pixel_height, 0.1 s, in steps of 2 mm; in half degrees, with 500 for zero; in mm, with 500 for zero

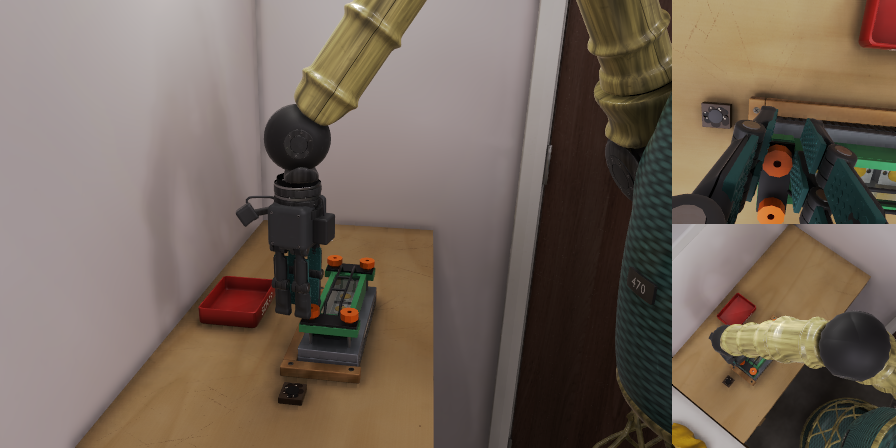R -50 382 751, -1 100 -1, 35 1 94, 24. Camera 1364, 0 34 94, 100 -1 0

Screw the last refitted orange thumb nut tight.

R296299491501467500514
